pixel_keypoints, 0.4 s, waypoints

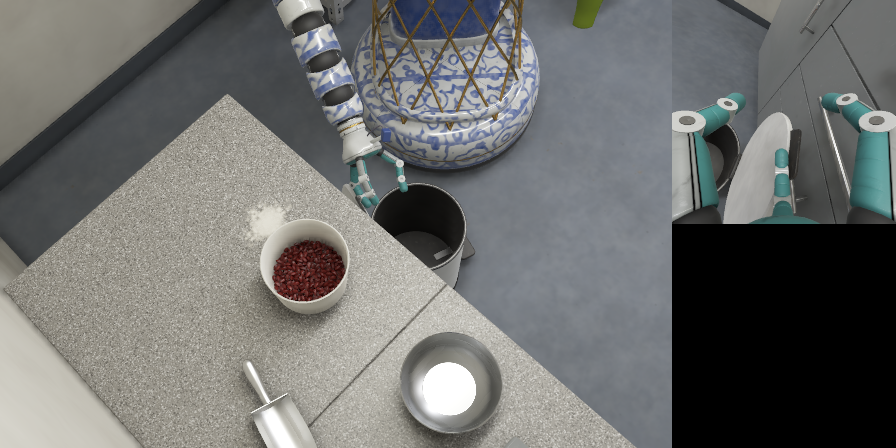R 98 -62 1819, 39 92 2, -90 39 -18, 90, tips 0 -54 147, 46 27 147, -46 23 147. Camera 2299, -7 -39 -92

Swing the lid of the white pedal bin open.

R532375479586430483521473477t500474500i523514500m467528494
